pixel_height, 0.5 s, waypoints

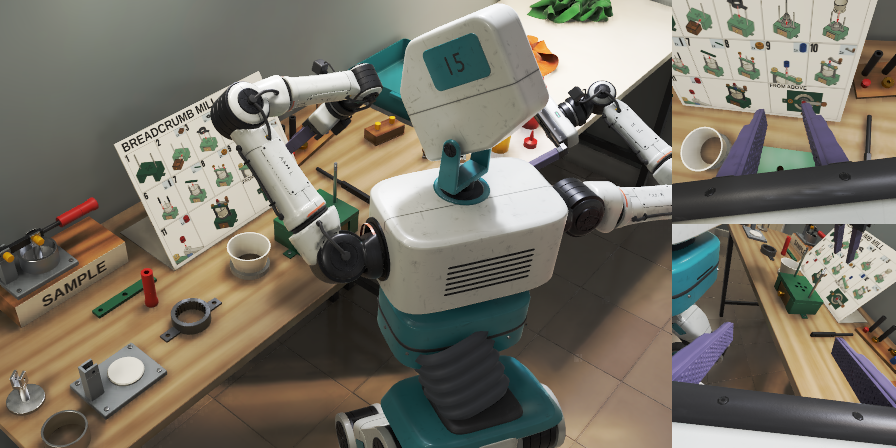R 385 1047 1523, -87 41 -27, -38 -23 89, 128. L -74 1024 1509, -57 77 28, 45 0 90, 46. Base. Camera 1231, 1 64 77, 100 -2 0

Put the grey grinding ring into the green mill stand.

R497152184500500500500 L292144207501501500500 B500500661
